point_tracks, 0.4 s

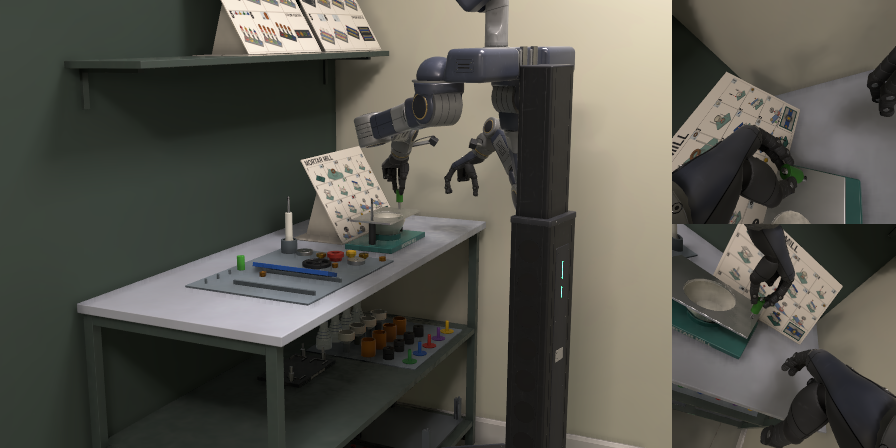R 413 -108 2969, 1 98 20, -79 -11 60, 84, tips 15 -3 124, 23 96 125, 7 96 125, -10 40 66, -22 39 60. L 208 -111 2962, 1 98 22, 21 21 -95, 13, tips 16 -31 124, 24 -58 125, 6 -60 125, -10 -43 56, -22 -41 51. Base. Camera 644, -1 -98 -20
0: (461.7, 153.6, 2.945)
1: (475.0, 191.5, 2.938)
2: (447.3, 188.6, 3.000)
3: (0.015, -0.003, 0.124)
4: (0.023, 0.096, 0.125)
5: (0.007, 0.096, 0.125)
6: (-0.010, 0.040, 0.066)
7: (-0.022, 0.039, 0.060)
10: (398.9, 152.5, 2.936)
11: (400.1, 189.9, 2.946)
12: (397.3, 188.1, 2.978)
13: (0.016, -0.031, 0.124)
14: (0.024, -0.058, 0.125)
15: (0.006, -0.060, 0.125)
16: (-0.010, -0.043, 0.056)
17: (-0.022, -0.041, 0.051)
base: (0.000, 0.000, 0.000)

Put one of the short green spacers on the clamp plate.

0: (461.5, 153.6, 2.945)
1: (475.0, 191.5, 2.938)
2: (447.2, 188.6, 3.000)
4: (0.023, 0.097, 0.125)
7: (-0.021, 0.039, 0.060)
10: (398.8, 159.5, 2.940)
11: (399.4, 196.4, 2.957)
12: (397.7, 195.3, 2.976)
13: (0.017, -0.046, 0.119)
14: (0.023, -0.051, 0.123)
15: (0.005, -0.053, 0.121)
17: (-0.021, -0.041, 0.052)
